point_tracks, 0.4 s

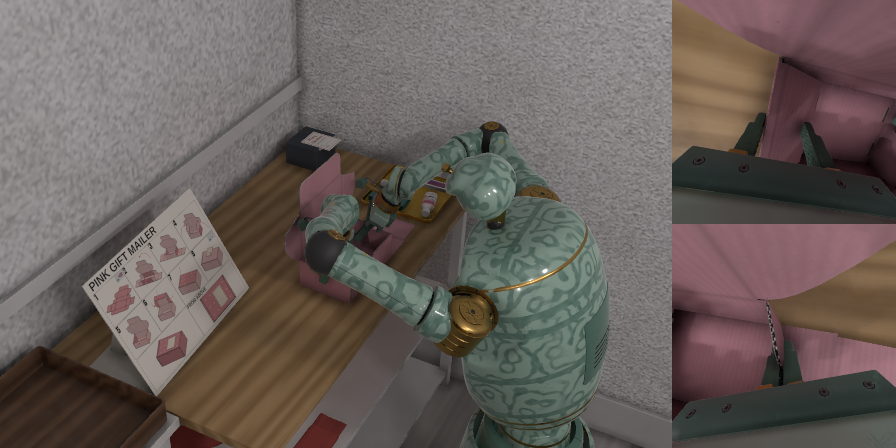R 62 31 2496, -54 66 53, 13 -56 82, 2. L -15 120 2309, -12 72 68, 51 -54 67, 50. Base. Camera 2276, 1 -82 -57
0: (382.9, 204.8, 2.432)
1: (357.4, 236.7, 2.487)
2: (358.3, 232.0, 2.505)
10: (334.6, 236.8, 2.227)
11: (335.9, 263.1, 2.332)
12: (321.6, 279.1, 2.285)
base: (0.000, 0.000, 0.000)

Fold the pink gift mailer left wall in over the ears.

0: (382.6, 208.3, 2.437)
1: (356.9, 239.4, 2.493)
2: (357.7, 235.1, 2.510)
10: (339.0, 250.8, 2.241)
11: (325.6, 274.5, 2.340)
12: (316.6, 283.9, 2.308)
